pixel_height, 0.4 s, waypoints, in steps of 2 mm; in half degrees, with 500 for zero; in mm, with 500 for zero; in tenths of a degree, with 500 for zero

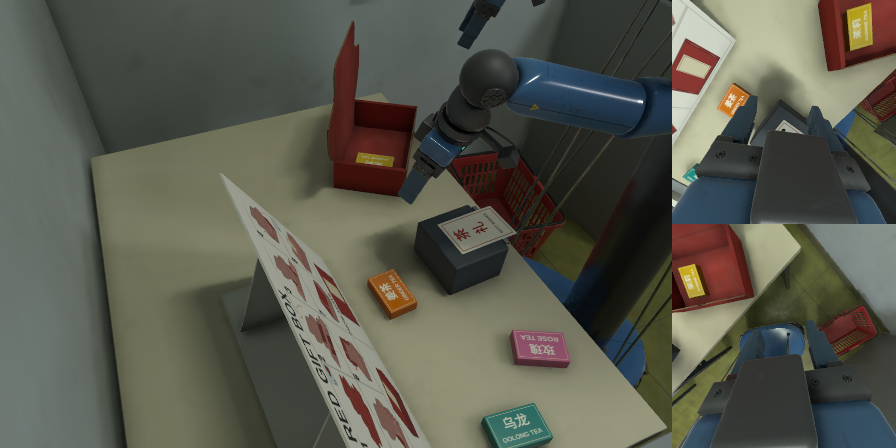R 284 529 1088, -33 94 7, 21 0 98, 61. L 142 573 656, -27 95 17, 60 2 80, 73. Base. Camera 1537, 0 72 70, 100 0 0

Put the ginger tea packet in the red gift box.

R466033504 L401272440493553491508
